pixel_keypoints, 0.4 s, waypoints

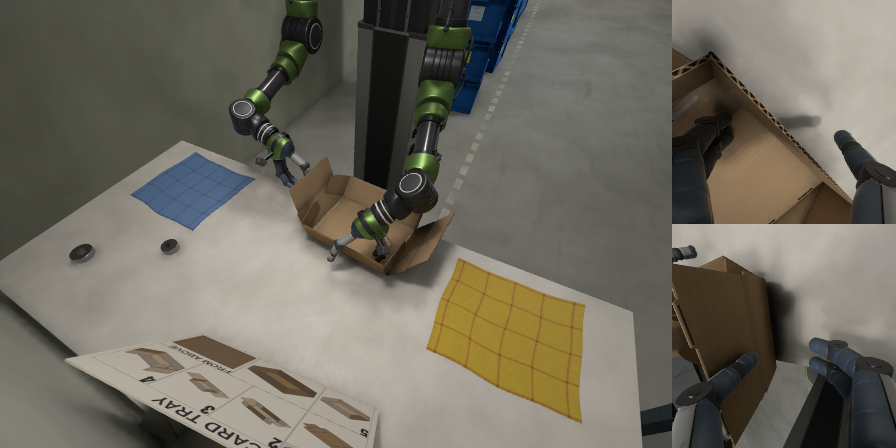R -105 -124 908, 45 77 44, -70 0 71, 55, tips 0 -37 146, 12 35 146, -12 35 146. L 51 83 795, -26 68 68, -94 -1 -35, 112, tips 0 65 146, 12 -63 147, -12 -63 147. Base. Camera 693, -2 -66 -76

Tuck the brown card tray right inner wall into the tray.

R442382500473434497455438504t500500500i500500500m500500500 L535501507494548503542547507t500500500i500500500m500500500 B500500500
